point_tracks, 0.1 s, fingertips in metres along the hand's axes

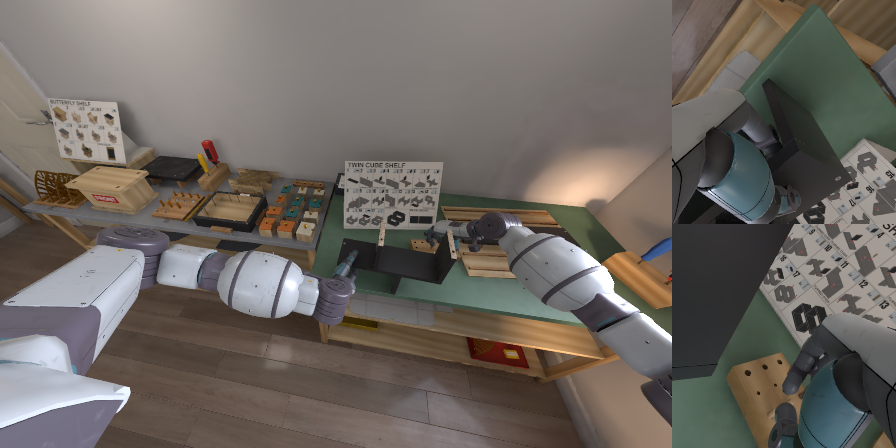R 393 94 880, -3 68 74, -58 -61 54, 3, tips 24 42 133, 26 75 136, 8 55 93. L 61 119 771, 42 -64 64, 1 -71 -71, 10, tips 21 -40 154, 30 -70 155, 5 -70 155. Base. Camera 754, 0 -71 -71
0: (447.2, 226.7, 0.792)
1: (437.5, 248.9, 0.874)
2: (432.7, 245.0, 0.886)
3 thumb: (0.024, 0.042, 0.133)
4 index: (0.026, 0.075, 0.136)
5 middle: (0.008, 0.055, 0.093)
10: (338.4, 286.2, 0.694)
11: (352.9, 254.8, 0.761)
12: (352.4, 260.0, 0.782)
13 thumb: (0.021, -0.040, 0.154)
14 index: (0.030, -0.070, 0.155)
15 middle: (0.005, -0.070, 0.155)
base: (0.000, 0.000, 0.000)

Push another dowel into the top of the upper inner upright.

0: (447.0, 227.6, 0.795)
1: (437.4, 249.7, 0.877)
2: (432.6, 245.7, 0.889)
4 index: (0.027, 0.076, 0.135)
5 middle: (0.009, 0.055, 0.093)
10: (338.6, 286.1, 0.694)
11: (353.0, 255.6, 0.764)
12: (352.6, 259.1, 0.778)
13 thumb: (0.023, -0.056, 0.149)
14 index: (0.029, -0.061, 0.151)
15 middle: (0.005, -0.063, 0.152)
